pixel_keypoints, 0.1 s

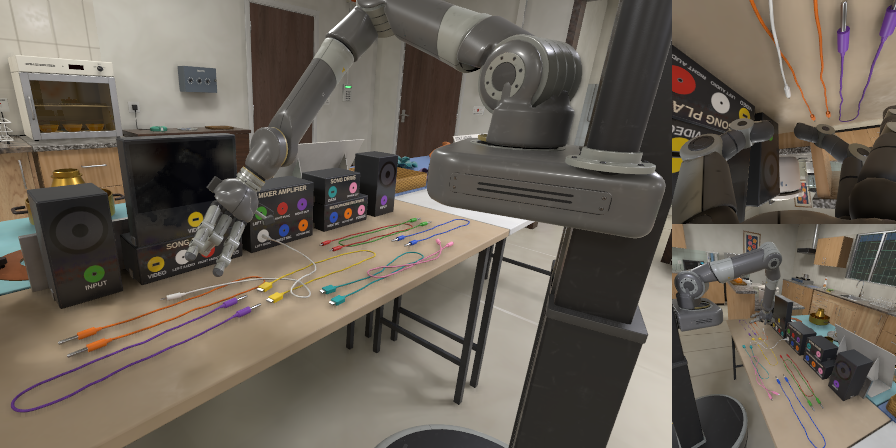R -301 54 831, -59 81 -2, 36 24 -90, 24, tips 0 -25 158, 30 124 157, 0 23 160, -30 125 157. Base. Camera 437, 4 -95 -32

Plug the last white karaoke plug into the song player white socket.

R379479488350546478353554487t500499500i500501500m500500500r500500500
